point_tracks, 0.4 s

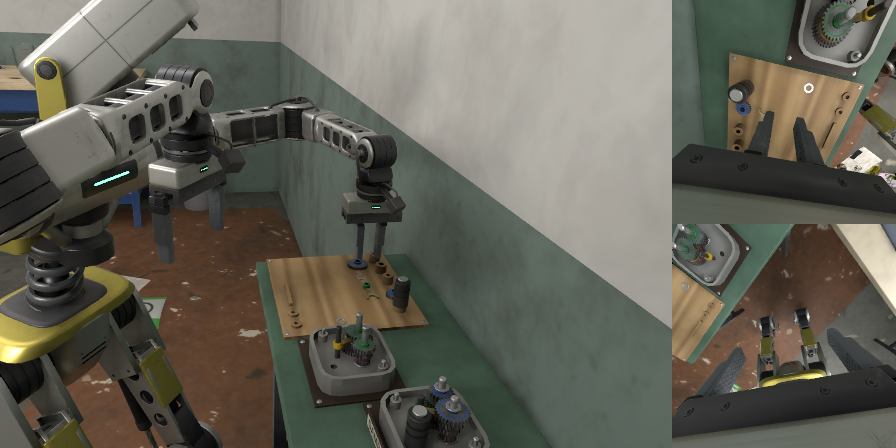R -207 18 761, -5 91 40, -37 36 -86, 110. L 65 56 1063, -5 92 40, -98 4 -22, 28. Base. Camera 621, 5 -91 -40
0: (187.3, 155.7, 0.713)
1: (217.4, 220.0, 0.817)
2: (163.1, 254.1, 0.705)
10: (372.1, 195.1, 1.015)
11: (355.9, 251.3, 1.058)
12: (378.6, 250.2, 1.068)
base: (0.000, 0.000, 0.000)

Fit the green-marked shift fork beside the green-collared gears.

0: (187.5, 155.4, 0.713)
1: (217.6, 219.8, 0.817)
2: (163.2, 253.8, 0.705)
10: (372.2, 214.3, 1.119)
11: (357.3, 264.7, 1.161)
12: (378.0, 263.7, 1.171)
